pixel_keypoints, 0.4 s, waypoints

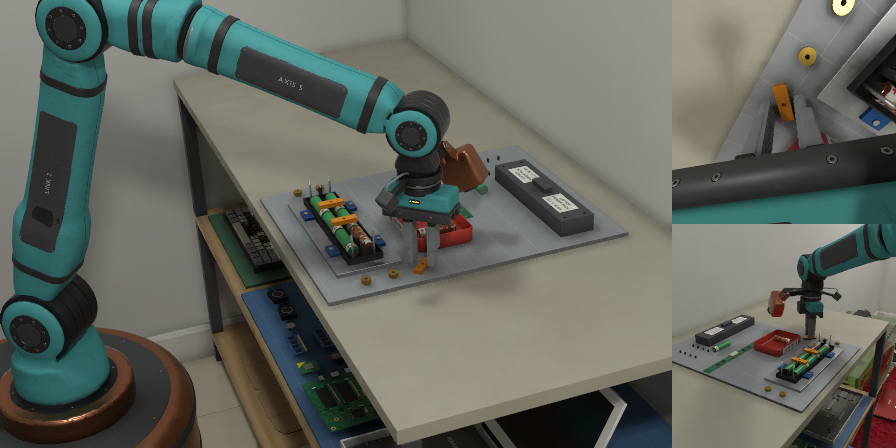R 136 50 1765, 7 88 46, -90 -15 42, 23. Camera 898, -7 -88 -46

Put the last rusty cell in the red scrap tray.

R553383506563486511539485501
